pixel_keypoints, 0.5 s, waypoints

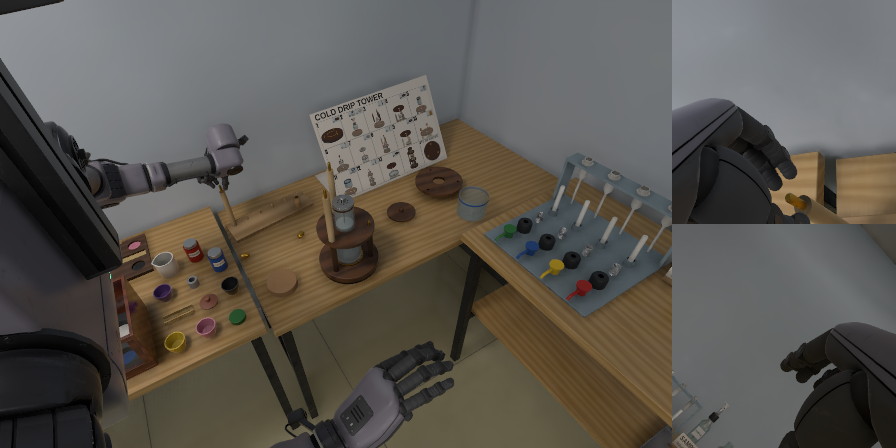R 122 237 587, 84 7 53, 26 -92 -30, 96, tips 15 -12 123, 26 105 124, 5 106 125, -16 106 122, -40 102 103. L -366 -124 1249, 9 72 69, 85 31 -44, 28, tips 15 -25 124, 22 -69 125, 5 -68 125, -11 -40 66, -27 -38 59. Base. Camera 925, -10 -72 -69

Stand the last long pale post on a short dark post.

R514756502568781502594689502 L376407521391456521383451518t500499500i500502500m500501500r500500500l500500500 B501500500
